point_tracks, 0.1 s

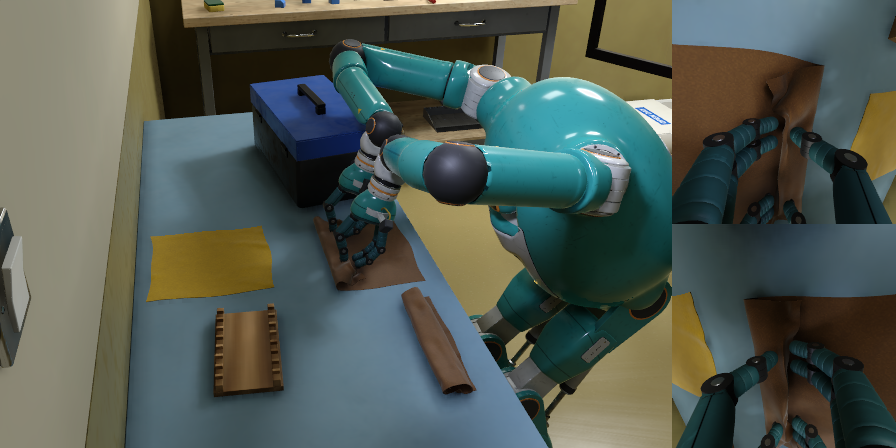R 10 6 1490, -37 84 40, 91 23 35, 12, tips 0 -15 146, 12 14 147, -12 14 146. L 32 65 1391, -37 84 40, -91 -23 -35, 12, tips 0 15 145, 12 -14 146, -12 -14 147. Base. Camera 788, 0 -86 -51
0: (361.2, 177.3, 1.442)
1: (332.9, 224.0, 1.485)
2: (346.6, 227.4, 1.496)
3: (0.000, -0.015, 0.146)
4: (0.012, 0.014, 0.147)
5: (-0.012, 0.014, 0.146)
10: (374.7, 204.7, 1.342)
11: (343.8, 253.7, 1.385)
12: (358.4, 257.1, 1.397)
13: (0.000, 0.015, 0.145)
14: (0.012, -0.014, 0.146)
15: (-0.012, -0.014, 0.147)
base: (0.000, 0.000, 0.000)

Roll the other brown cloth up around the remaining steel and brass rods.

0: (361.0, 177.7, 1.442)
1: (332.7, 224.3, 1.485)
2: (346.4, 227.8, 1.496)
3: (0.000, -0.016, 0.146)
10: (374.5, 205.4, 1.343)
11: (344.0, 254.5, 1.386)
12: (358.3, 257.8, 1.397)
14: (0.012, -0.015, 0.146)
15: (-0.012, -0.014, 0.146)
